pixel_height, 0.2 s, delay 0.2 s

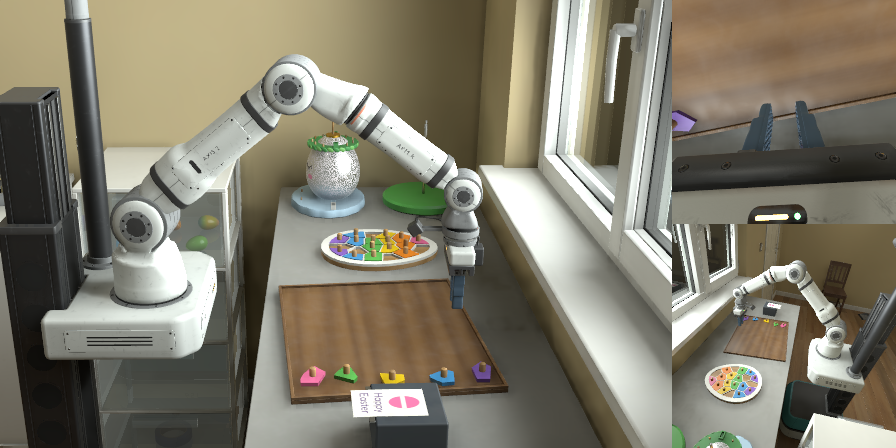R 238 732 1535, 0 100 0, 3 0 100, 25. Camera 809, 0 35 94, 100 0 0

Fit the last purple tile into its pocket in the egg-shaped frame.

R473325073500483500500
